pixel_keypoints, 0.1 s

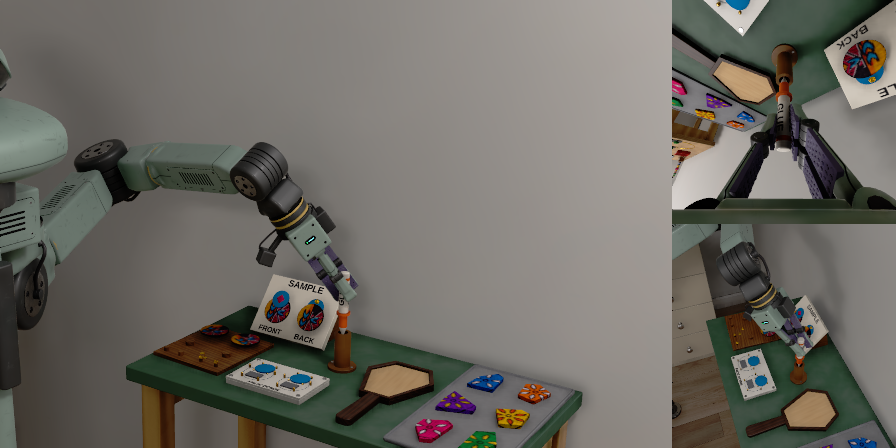R 13 104 1805, 53 75 39, -28 -28 92, 15. Camera 757, 3 -96 -29

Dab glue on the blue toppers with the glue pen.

R462486489505574491500565488
